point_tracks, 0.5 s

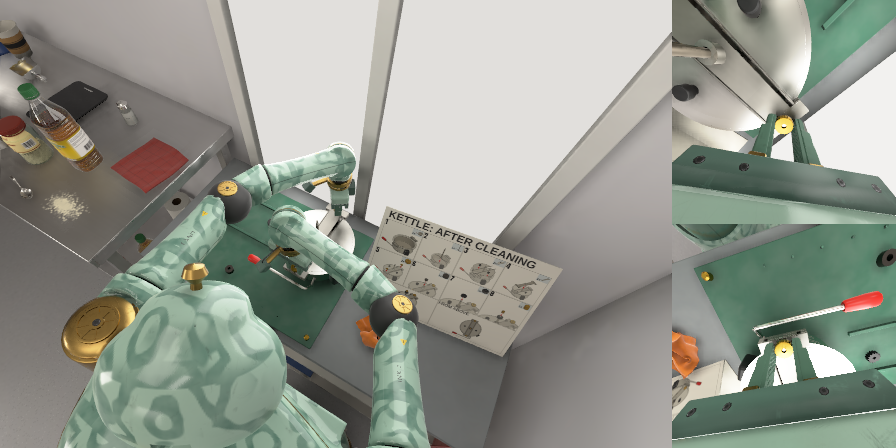R -109 115 926, -2 53 85, -85 -45 26, 24. L 5 -49 1030, -2 53 85, -8 -85 53, 24. Base. Camera 966, 2 -53 -85
0: (290.5, 244.5, 0.824)
1: (301.0, 269.9, 0.920)
2: (287.6, 261.9, 0.931)
10: (337.7, 181.2, 0.928)
11: (336.0, 200.7, 1.041)
12: (337.1, 212.7, 1.018)
base: (0.000, 0.000, 0.000)

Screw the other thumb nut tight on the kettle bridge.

0: (290.6, 244.2, 0.823)
1: (298.9, 273.5, 0.913)
2: (289.7, 257.6, 0.937)
10: (337.6, 181.1, 0.928)
11: (340.1, 199.8, 1.043)
12: (333.0, 213.2, 1.017)
